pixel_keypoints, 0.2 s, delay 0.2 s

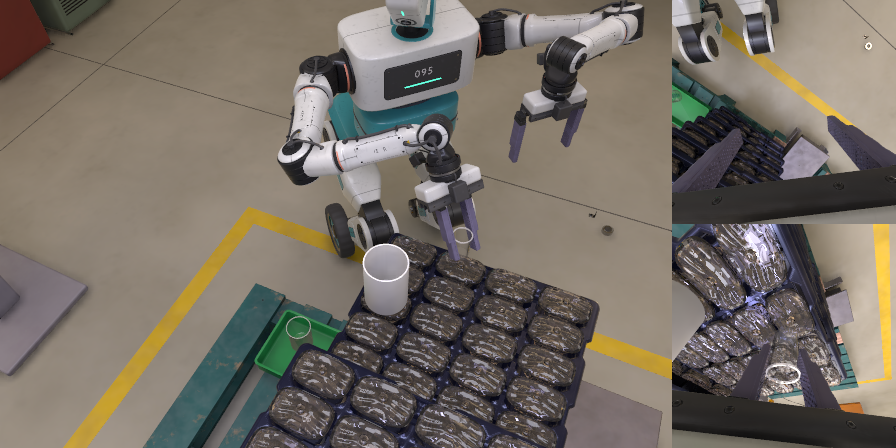R 268 52 1193, 30 88 37, 88 -40 24, 40. L 486 -181 1358, 7 63 77, 95 -28 14, 128. Camera 1641, -7 -63 -78

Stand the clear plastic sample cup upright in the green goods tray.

R569439523568522524590511518 L713327500729374500673398500
